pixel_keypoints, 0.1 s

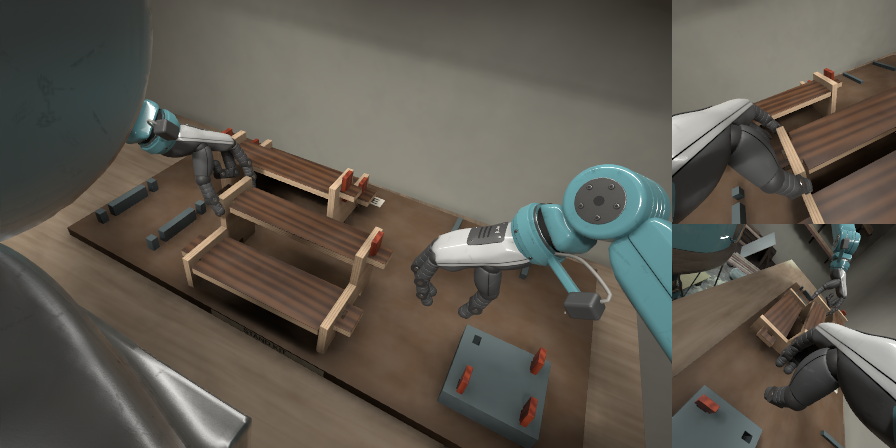R 141 99 532, -6 73 68, -89 -35 30, 32, tips 15 23 124, 22 70 125, 4 70 125. L -164 -49 686, 34 84 43, -48 54 -69, 46, tips 16 -4 125, 16 -84 125, 7 -45 62. Camera 547, 8 -75 -65

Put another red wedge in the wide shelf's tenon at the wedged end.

R657580473647690471607662474t500500500i500500500m500500500 L365357506389469513409447498t499470497i502528495m500500500
